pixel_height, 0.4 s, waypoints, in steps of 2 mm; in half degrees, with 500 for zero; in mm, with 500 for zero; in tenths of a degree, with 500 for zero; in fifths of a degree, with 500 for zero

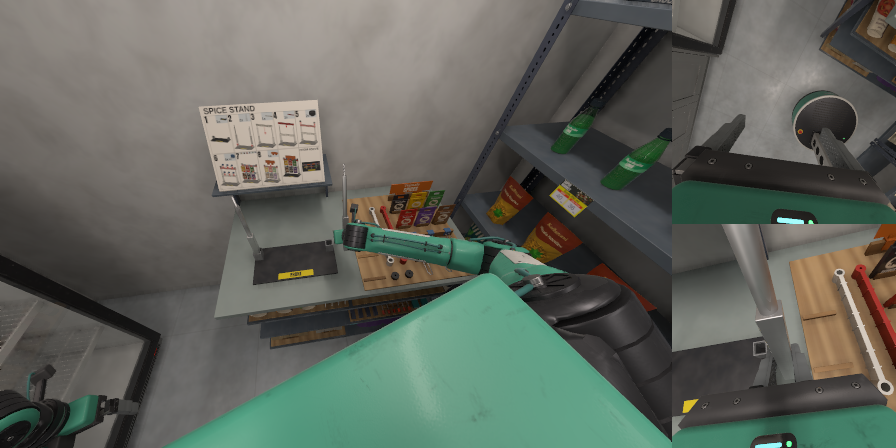R 39 680 540, -10 76 64, 99 1 15, 22. L -519 666 -7, 0 100 0, 90 0 43, 110. Base. Head -26 49. Camera 1688, 0 75 66, 100 0 0

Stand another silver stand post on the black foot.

R331229506536500505478 L100423511500500500500 B500500500 E501500
